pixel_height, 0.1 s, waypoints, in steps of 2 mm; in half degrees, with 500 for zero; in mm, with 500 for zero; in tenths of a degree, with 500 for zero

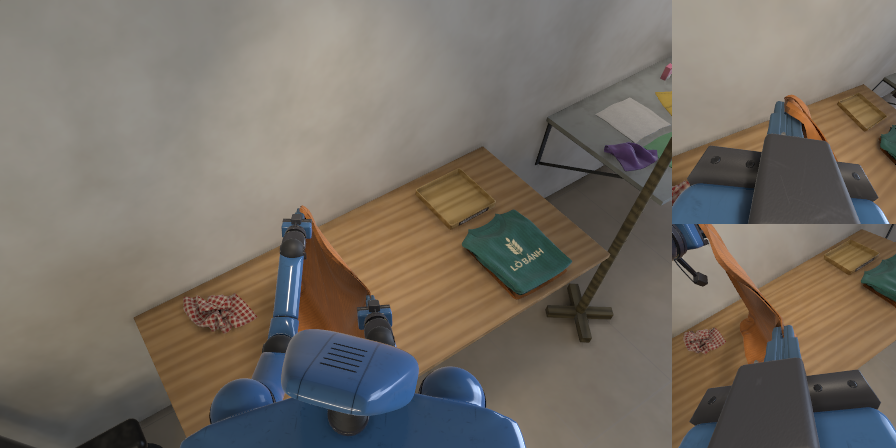R 57 1463 917, -7 50 86, 100 0 8, 3. L -168 1466 1274, 5 31 95, 100 0 -5, 2. Base. Camera 2741, -2 77 64, 100 3 0

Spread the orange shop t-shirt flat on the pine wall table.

R370300639500500500498 L300212637500500500498 B537464500
